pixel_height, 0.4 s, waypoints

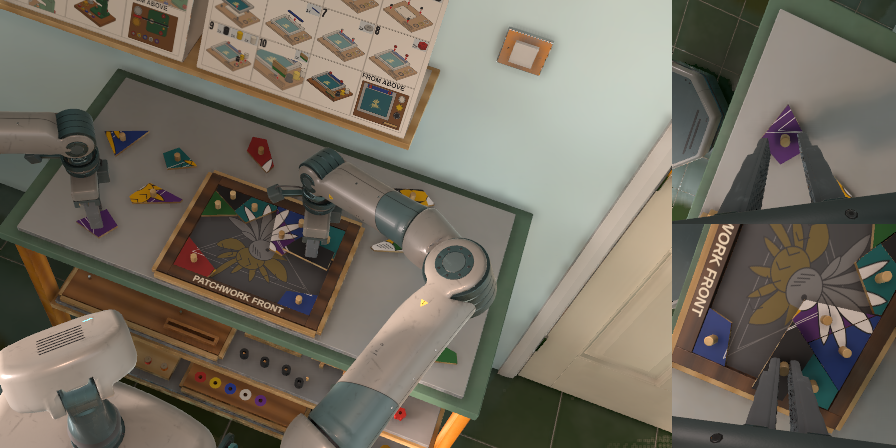R 88 1376 847, -1 100 0, 6 0 100, 12. L -360 1395 913, 0 100 0, -20 0 98, 36. Base. Camera 1451, 8 83 55, 100 -10 0

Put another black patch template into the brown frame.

R308254054500500500488 L095213056500500499500 B500500500
